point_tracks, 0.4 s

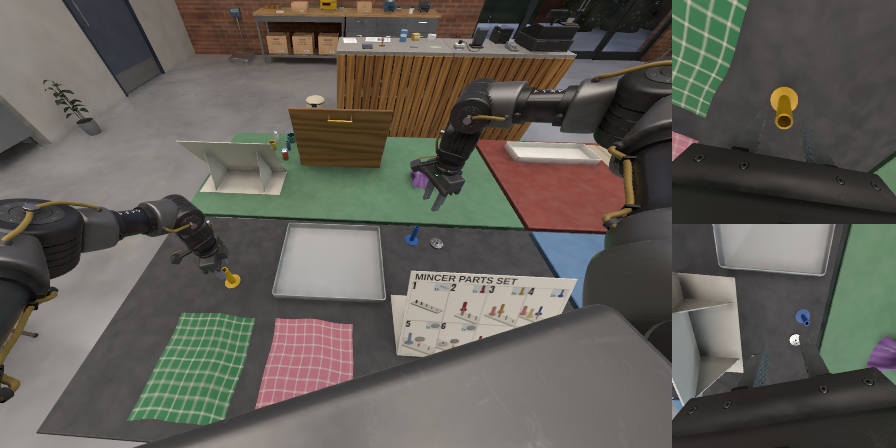R 292 -69 686, 0 64 77, -25 -75 62, 42. L -390 156 775, 0 64 77, -25 -74 62, 47. Base. Head -14 50. Camera 796, 0 -64 -77
0: (445.3, 168.0, 0.593)
1: (435.7, 207.5, 0.667)
2: (425.4, 193.6, 0.705)
10: (207.2, 249.0, 0.683)
11: (223.0, 259.8, 0.796)
12: (221.8, 276.8, 0.754)
base: (0.000, 0.000, 0.000)
head: (-0.249, 0.881)

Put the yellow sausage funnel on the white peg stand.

0: (445.4, 168.0, 0.593)
1: (435.9, 207.5, 0.667)
2: (425.5, 193.6, 0.705)
10: (213.1, 256.0, 0.714)
11: (227.4, 265.4, 0.827)
12: (226.5, 282.0, 0.786)
head: (-0.249, 0.882)
